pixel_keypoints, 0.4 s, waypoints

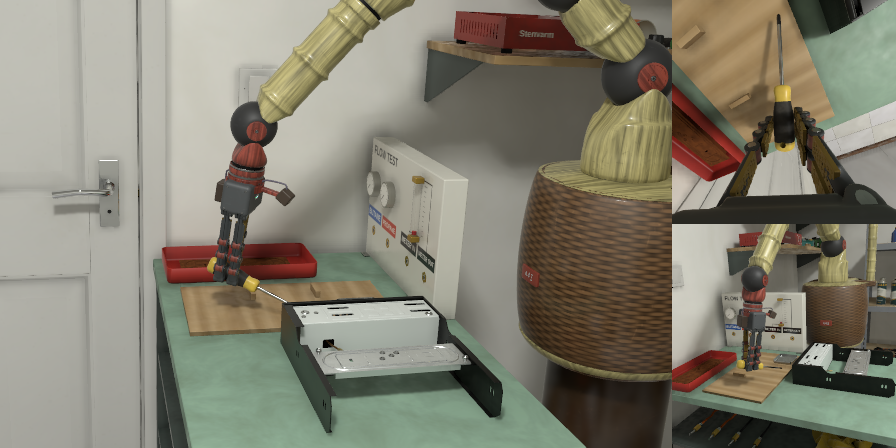R -195 83 1582, -19 92 34, -22 30 -93, 32. Camera 620, 5 -96 -27

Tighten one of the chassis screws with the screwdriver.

R432453513423527519408536527
